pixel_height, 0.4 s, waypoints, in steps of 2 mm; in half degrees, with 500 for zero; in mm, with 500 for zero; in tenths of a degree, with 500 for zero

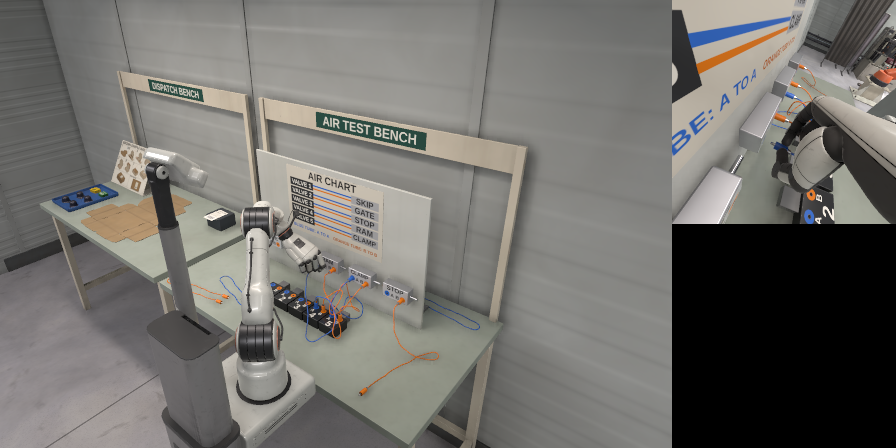R -115 1082 1655, 19 96 21, 75 0 -66, 0, tips 27 53 155, 26 81 156, 9 64 88, -14 61 79, -31 59 72. Base. Camera 2063, -1 46 89, 100 2 0

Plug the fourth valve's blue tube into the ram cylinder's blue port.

R316267490500499500500t501509495i501491495m500499500r499500500l501500500 B500500500
